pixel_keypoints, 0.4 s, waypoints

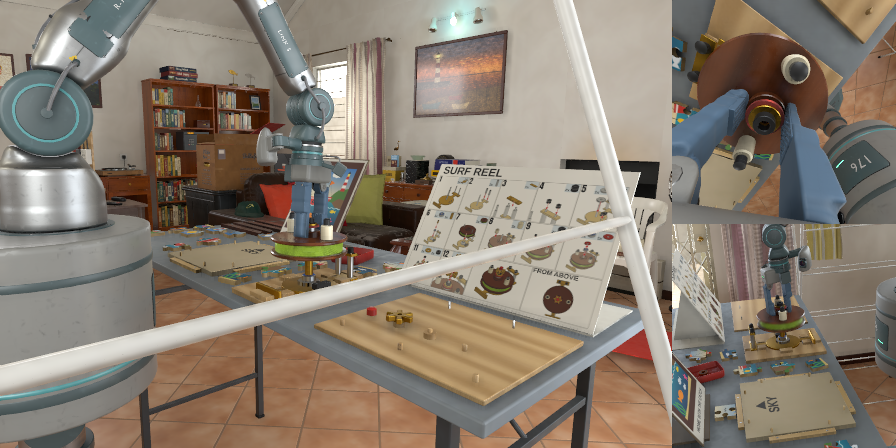R -68 15 997, -6 99 8, -56 3 -83, 44. Base. Camera 1111, 1 -99 -16

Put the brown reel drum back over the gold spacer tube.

R469450505473536502458539510 B500500500
